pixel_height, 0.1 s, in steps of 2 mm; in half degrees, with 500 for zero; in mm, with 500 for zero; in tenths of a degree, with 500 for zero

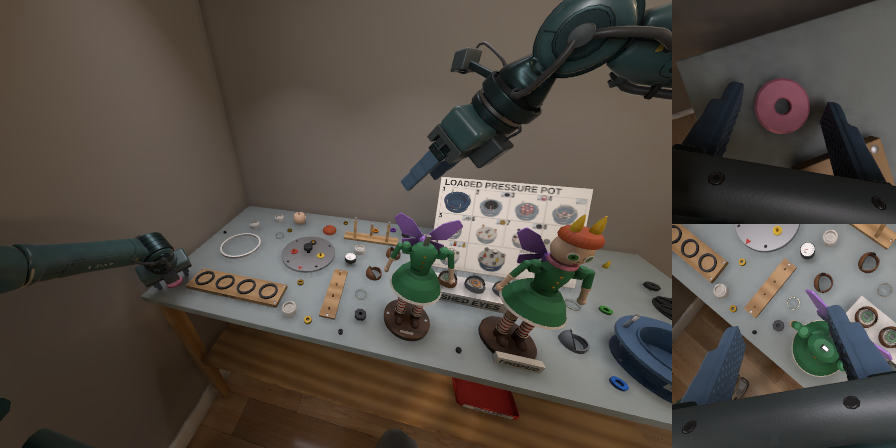R 147 134 355, -35 81 47, 80 0 60, 65. L -501 513 487, -35 86 37, 70 -2 72, 62. Base. Camera 1286, 0 54 84, 100 0 0

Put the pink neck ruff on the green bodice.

R424175576 L172279383500500500500 B500500500
